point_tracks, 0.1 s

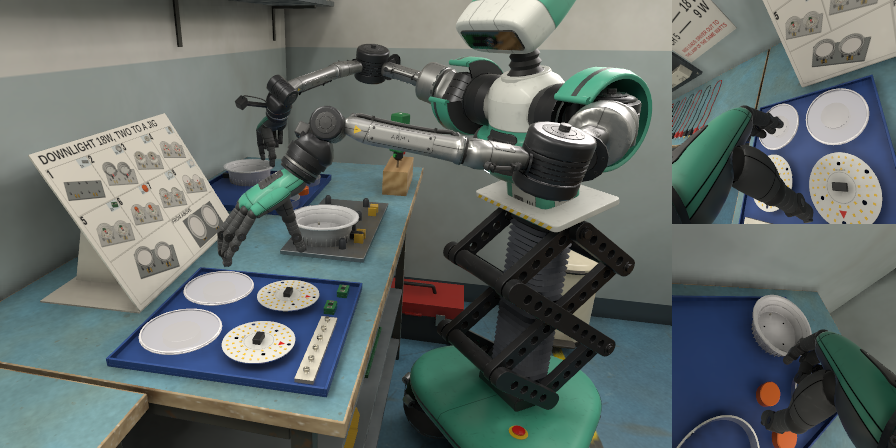R -191 -182 1411, 0 93 36, -43 -32 84, 44, tips 15 6 124, 15 87 126, 6 44 75, -10 40 66, -22 39 59. L -114 40 806, 0 93 36, 97 -10 24, 96, tips 15 12 123, 21 -106 124, 4 -106 125, -13 -107 122, -28 -104 102. Base. Camera 1229, 0 -93 -36
0: (264.2, 114.3, 1.368)
1: (270.1, 160.3, 1.383)
2: (262.8, 155.3, 1.438)
3: (0.015, 0.006, 0.124)
4: (0.015, 0.087, 0.126)
5: (0.006, 0.044, 0.075)
6: (-0.010, 0.040, 0.066)
7: (-0.022, 0.039, 0.059)
10: (259.2, 175.7, 0.763)
11: (299.3, 244.5, 0.820)
12: (226.6, 252.4, 0.792)
13: (0.015, 0.012, 0.123)
14: (0.021, -0.106, 0.124)
15: (0.004, -0.106, 0.125)
16: (-0.013, -0.107, 0.122)
17: (-0.028, -0.104, 0.102)
base: (0.000, 0.000, 0.000)

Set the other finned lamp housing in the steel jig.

0: (261.2, 112.2, 1.391)
1: (268.5, 157.3, 1.410)
2: (257.9, 152.9, 1.458)
3: (0.015, 0.007, 0.124)
6: (-0.010, 0.040, 0.067)
7: (-0.021, 0.039, 0.059)
10: (259.1, 175.2, 0.762)
11: (299.2, 244.1, 0.820)
12: (226.4, 252.0, 0.792)
